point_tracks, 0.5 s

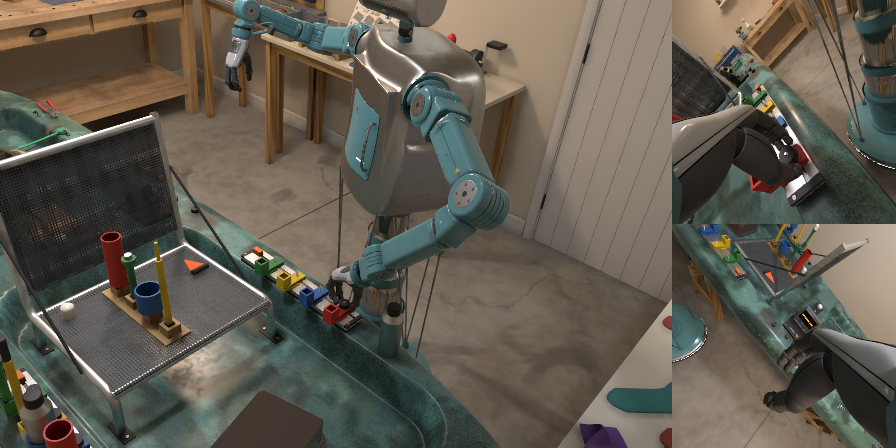R -296 -451 2006, 11 66 75, -55 67 -51, 44, tips 15 17 125, 23 76 125, 7 76 126. L 23 197 1578, -6 83 56, 71 43 -57, 30, tips 16 -24 125, 24 -69 125, 7 -69 126. Base. Camera 1066, 6 -83 -55
0: (233.4, 48.8, 1.917)
1: (248.2, 75.8, 2.022)
2: (235.7, 86.9, 1.990)
3: (0.015, 0.017, 0.125)
4: (0.023, 0.076, 0.125)
5: (0.007, 0.076, 0.126)
10: (347.4, 263.6, 1.511)
11: (351.4, 306.7, 1.564)
12: (337.1, 296.7, 1.592)
13: (0.016, -0.024, 0.125)
14: (0.024, -0.069, 0.125)
15: (0.007, -0.069, 0.126)
base: (0.000, 0.000, 0.000)

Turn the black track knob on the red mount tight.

10: (347.7, 263.3, 1.512)
11: (351.4, 304.5, 1.570)
12: (337.3, 298.2, 1.587)
13: (0.015, -0.030, 0.125)
14: (0.024, -0.064, 0.125)
15: (0.007, -0.063, 0.126)
